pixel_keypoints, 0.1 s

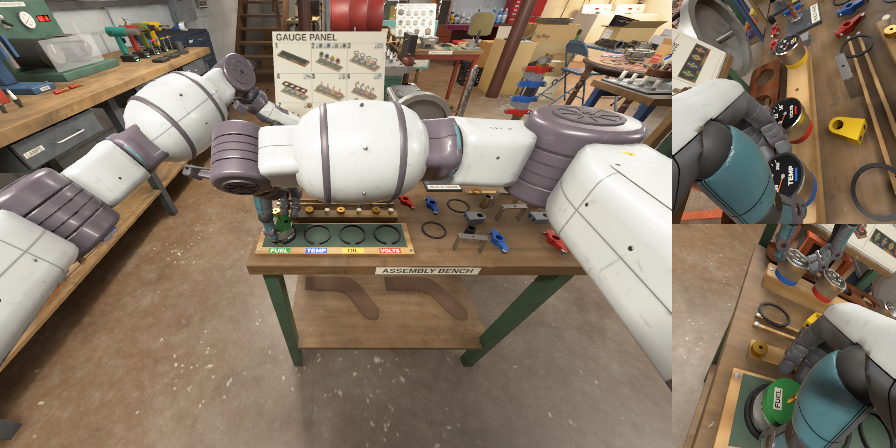R -132 -5 587, -3 74 67, 26 -64 72, 64, tips 21 16 153, 30 100 155, 6 99 155. L -131 -197 748, 0 73 68, -94 23 -25, 49, tips 22 -22 153, 31 -92 155, 6 -93 154. Base. Head 0 43. Camera 448, 0 -73 -68

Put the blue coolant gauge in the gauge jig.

R436416467435503465450468478t500499500i500502500m500502500 L450328471446392476464389472t502478496i499514497m500509498 B500500500
